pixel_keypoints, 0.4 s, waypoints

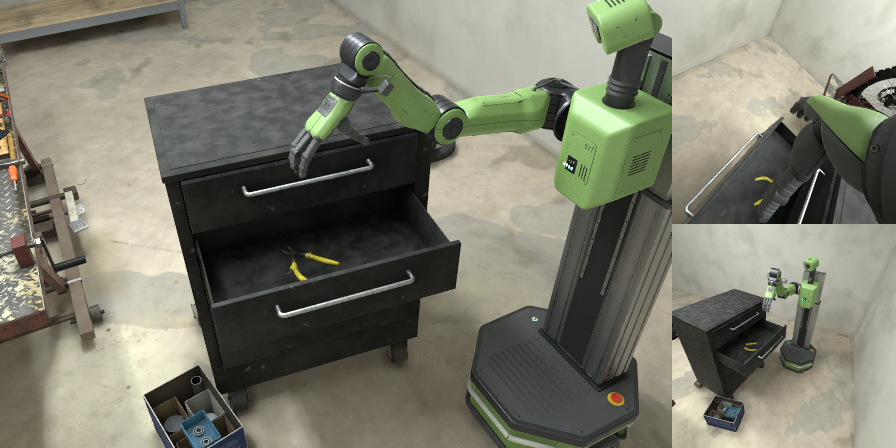R -4 -134 1283, 14 70 71, -84 46 -29, 96, tips 15 -31 112, 21 124 112, 4 126 113, -13 126 109. Camera 1200, -3 -78 -63

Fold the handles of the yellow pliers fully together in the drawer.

R477378566507422564462457565t500499499i500501500m500500500r500500500
